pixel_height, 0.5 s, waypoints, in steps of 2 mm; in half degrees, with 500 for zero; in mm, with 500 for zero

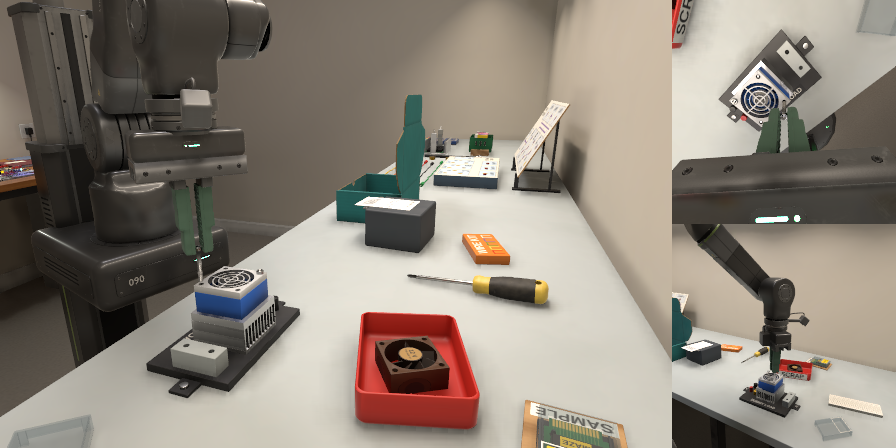R -155 155 454, 0 100 0, -86 0 -51, 8. Camera 1089, 0 29 96, 100 1 0

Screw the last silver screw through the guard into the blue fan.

R197245464500500500493
